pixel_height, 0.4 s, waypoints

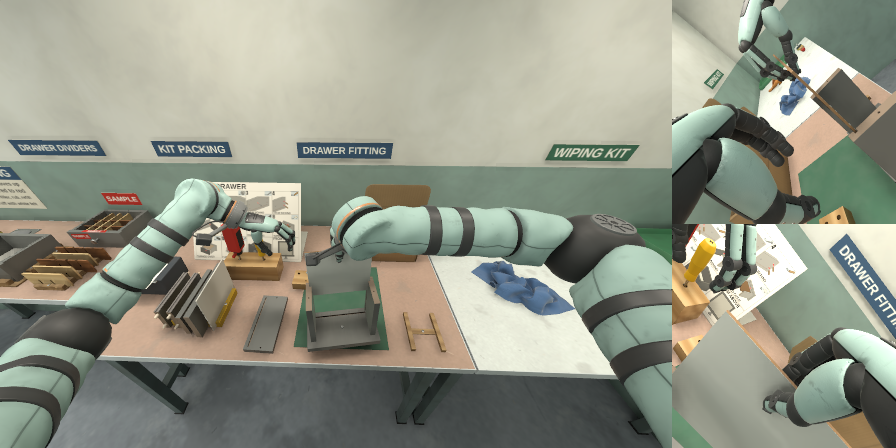R 5 358 365, -2 99 11, -19 -11 98, 0, tips 13 36 104, 18 45 105, 3 44 105. L -141 376 410, 27 96 2, -96 27 -10, 40, tips 13 -13 104, 17 -66 105, 4 -65 105. Base. Camera 631, 0 59 81, 100 0 0

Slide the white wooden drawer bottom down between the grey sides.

R337274213500500499501t505539471i497472481m502481486 L279248255500500502501t500499499i500500500m500500500 B500500499
